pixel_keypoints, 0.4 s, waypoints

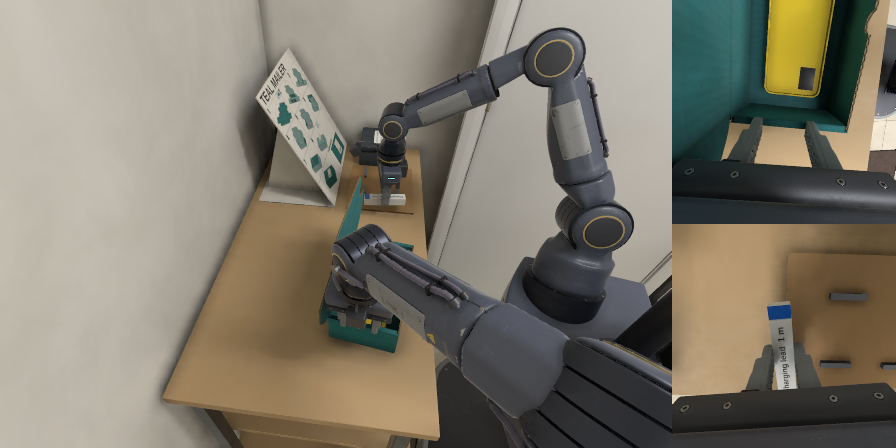R 133 -73 968, -1 71 70, 1 -70 71, 22. L 44 184 666, 3 64 77, 97 18 -18, 48. Base. Camera 680, 0 -72 -70

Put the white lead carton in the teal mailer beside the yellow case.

R567399419564464430556453422 L524604512541657509504644510 B500500500
